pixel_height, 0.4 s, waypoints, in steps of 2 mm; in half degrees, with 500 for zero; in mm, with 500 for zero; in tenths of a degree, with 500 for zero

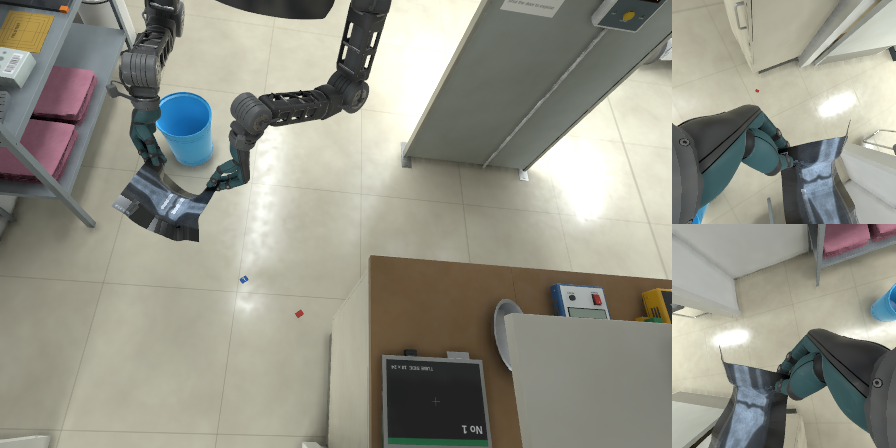R -336 927 572, 40 49 -77, -57 79 21, 0, tips 15 39 124, 23 50 125, 4 49 125, -13 48 122. L -180 926 515, -81 50 -32, -57 -79 21, 0, tips 16 -40 124, 22 -50 126, 3 -50 125, -12 -47 121. Base. Camera 1910, 13 90 42, 99 -15 0

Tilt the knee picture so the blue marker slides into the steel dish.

R153161491500500500501t499525488i497486494m502492495r501498499 L213184492t499474487i497519491m501506496r500502499 B474499435
